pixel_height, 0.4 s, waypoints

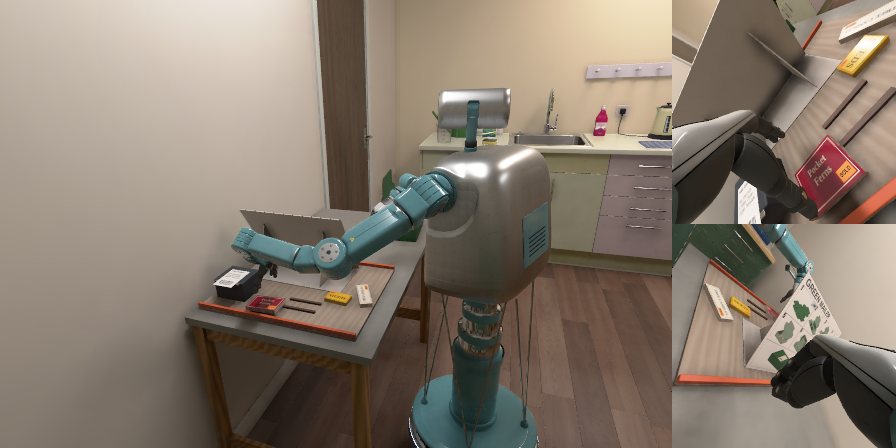R 131 621 1496, -26 96 5, -86 -21 -46, 0, tips 13 40 124, 22 48 125, 4 50 125. L -274 666 1202, -19 98 9, -39 0 -92, 96, tips 15 11 123, 21 -102 126, 4 -105 125. Base. Camera 771, -2 37 93, 100 6 0

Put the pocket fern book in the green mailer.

R377229151500500500501t500503499i500502500m500499500 L266297046499498500495t500491502i500501500m500503501 B500500500
